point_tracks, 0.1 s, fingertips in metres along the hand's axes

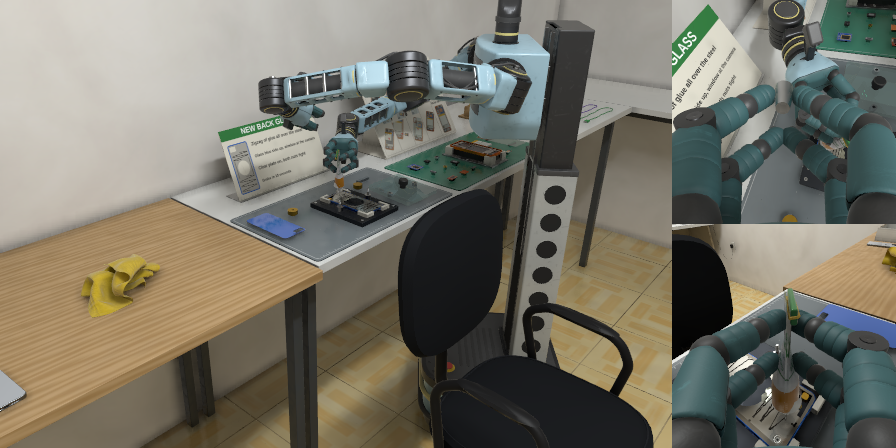R 10 -163 1677, -11 57 -81, -99 -5 10, 0, tips 19 -4 129, 19 9 129, -19 12 129, -19 -10 129. L -68 -270 1618, 34 9 94, 89 29 -35, 10, tips 18 13 130, 19 -13 130, -19 -6 131, -19 5 131. Base. Camera 685, 0 -90 -43
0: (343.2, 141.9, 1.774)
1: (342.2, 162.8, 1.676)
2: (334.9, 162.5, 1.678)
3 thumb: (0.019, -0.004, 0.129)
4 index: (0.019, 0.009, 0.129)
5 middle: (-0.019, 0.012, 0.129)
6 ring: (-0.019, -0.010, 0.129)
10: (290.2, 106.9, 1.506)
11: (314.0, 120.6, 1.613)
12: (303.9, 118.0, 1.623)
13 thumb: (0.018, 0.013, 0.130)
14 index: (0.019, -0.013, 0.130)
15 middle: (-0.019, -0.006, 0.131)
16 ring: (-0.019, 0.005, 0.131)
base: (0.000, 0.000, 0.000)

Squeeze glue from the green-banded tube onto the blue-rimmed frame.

0: (344.1, 141.2, 1.779)
1: (343.2, 162.1, 1.681)
2: (335.9, 161.8, 1.683)
3 thumb: (0.019, 0.012, 0.120)
4 index: (0.018, -0.020, 0.109)
5 middle: (-0.020, -0.018, 0.110)
6 ring: (-0.019, 0.021, 0.108)
10: (290.3, 106.8, 1.506)
11: (312.4, 120.1, 1.615)
12: (305.6, 118.3, 1.622)
13 thumb: (0.018, 0.005, 0.127)
14 index: (0.019, -0.001, 0.125)
15 middle: (-0.019, 0.009, 0.124)
16 ring: (-0.019, -0.010, 0.123)
